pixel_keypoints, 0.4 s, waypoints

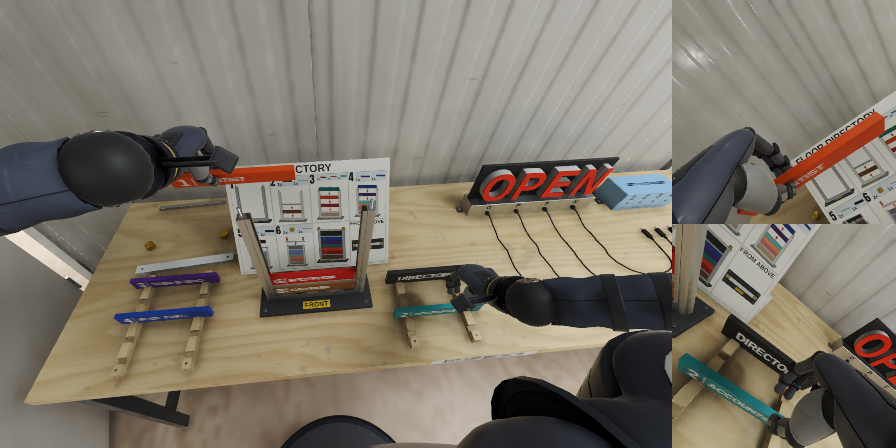R 284 171 656, 0 65 76, -9 -75 65, 24, tips 15 27 124, 24 66 125, 6 67 125, -10 40 66, -22 39 59. L -215 -87 493, 0 34 94, 9 94 -33, 6, tips 14 -37 124, 21 -58 125, 7 -57 124, -9 -33 65, -21 -40 53. Base. Head -17 49. Camera 697, 0 -65 -76

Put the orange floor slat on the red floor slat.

R639567499624623495616593502t500500500i500501500r500499499l500500500 L423331462439440421440428431t506464481i499519491m498518490r500500500l500500500 B500500500
